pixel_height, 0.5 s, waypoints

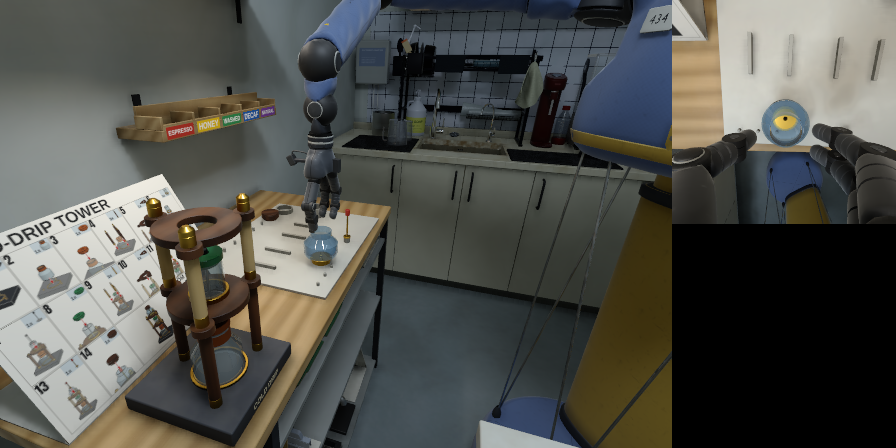R -35 353 841, 0 100 0, 36 0 93, 71, tips 0 -47 177, 15 46 178, -15 46 178. Base. Camera 492, 0 40 91, 100 -1 0

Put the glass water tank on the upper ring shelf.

R319229103500500500484t500509500i500491500m500491500 B500500500
